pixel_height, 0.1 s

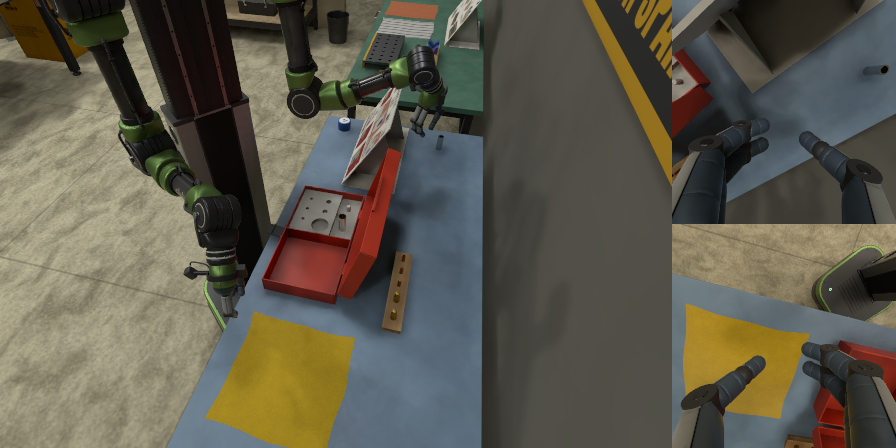R -237 795 483, 0 100 0, -7 0 100, 39, tips 0 -29 145, 12 27 146, -12 27 146. L 284 708 1061, 0 100 0, 80 0 59, 32, tips 0 25 146, 12 -24 147, -12 -24 146. Base. Camera 947, 0 74 68, 100 0 0

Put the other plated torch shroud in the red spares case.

R234301152500500500501t500499500i500500500m500500500 L430128205500491499500t500500500i500500500m500500500 B500500500
